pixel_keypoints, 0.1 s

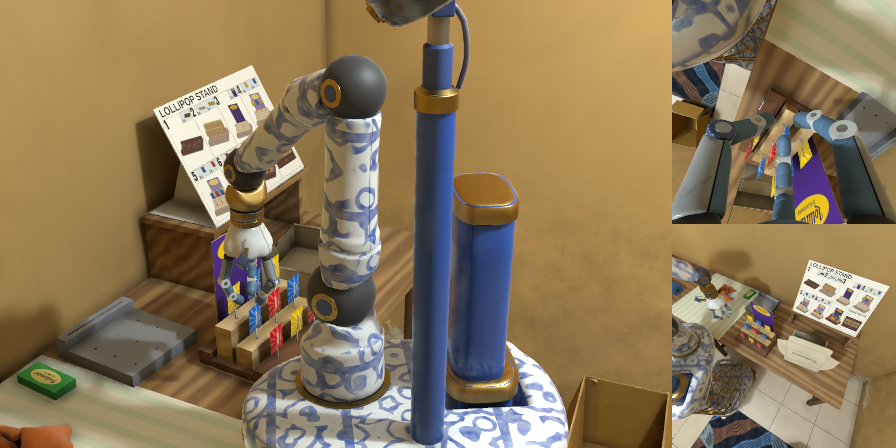R -159 130 1617, -1 90 44, -87 -23 45, 26, tips 0 -21 147, 18 10 146, -18 10 147. Base. Camera 1038, 0 -90 -43

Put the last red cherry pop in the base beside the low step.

R409510493420602492402594491t500500500i500500500m500500500 B500500500
